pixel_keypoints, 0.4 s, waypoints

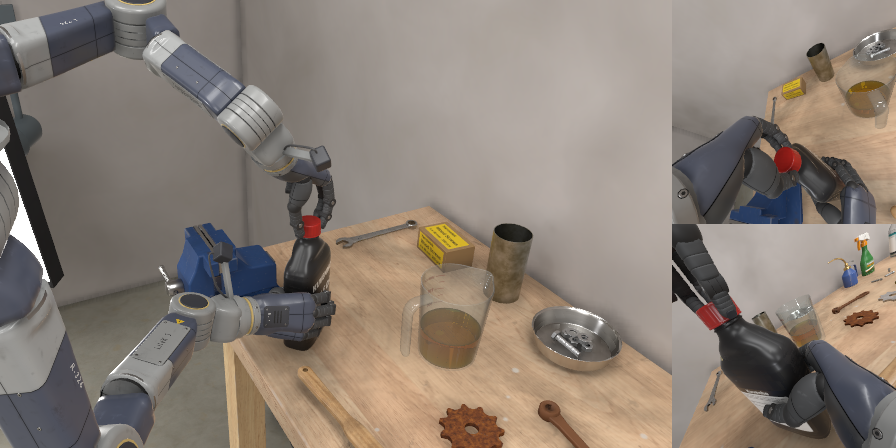R -45 124 1066, 28 -7 96, 96 9 -28, 49, tips 19 8 125, 19 72 126, 4 71 126, -12 70 121, -27 68 109. L -44 0 1007, -4 87 49, -61 37 -71, 31, tips 16 -23 124, 24 -68 125, 7 -69 125, -10 -43 56, -22 -42 51. Camera 1599, 4 -87 -49

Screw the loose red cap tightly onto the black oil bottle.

R448626500459602498488608502t497548487i501471491m501486496r500496499l501498500 L474399502461501516483499486t503463486i497518495m498517494r500500500l500500500
